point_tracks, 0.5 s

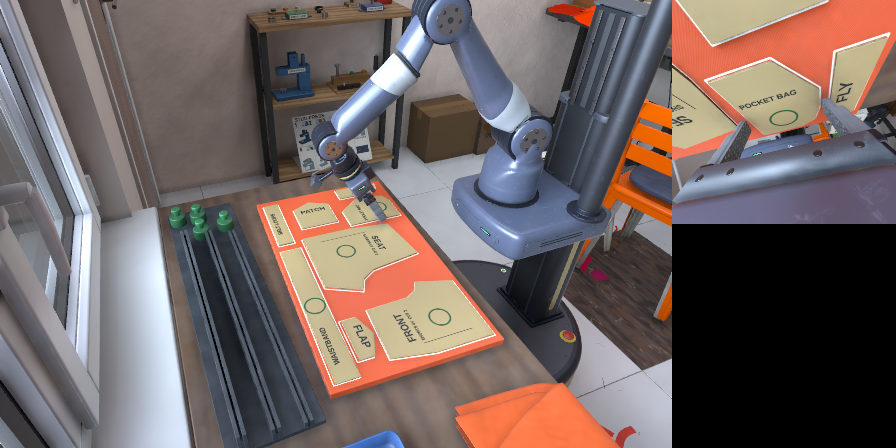R 90 -52 1191, 47 59 66, -33 -57 75, 105. Base. Camera 1450, 0 -79 -61
0: (349.4, 170.9, 1.112)
1: (381.1, 216.4, 1.144)
2: (361.7, 189.5, 1.238)
base: (0.000, 0.000, 0.000)

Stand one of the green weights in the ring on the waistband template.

0: (348.2, 161.7, 1.096)
1: (380.3, 208.1, 1.128)
2: (360.7, 181.5, 1.222)
